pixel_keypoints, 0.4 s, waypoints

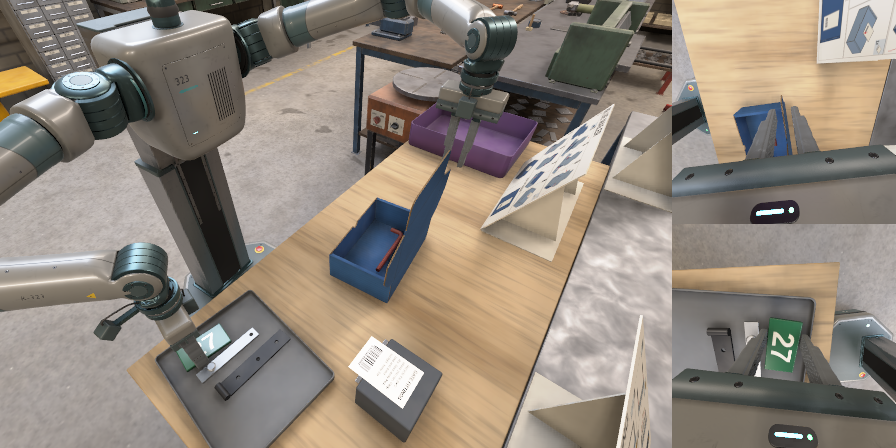R -294 259 699, 2 72 69, -65 -52 56, 58. L 279 -155 798, -1 71 71, 85 38 -37, 26. Base. Camera 694, -1 -71 -70

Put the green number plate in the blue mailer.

R339641504 L630330500 B500500500
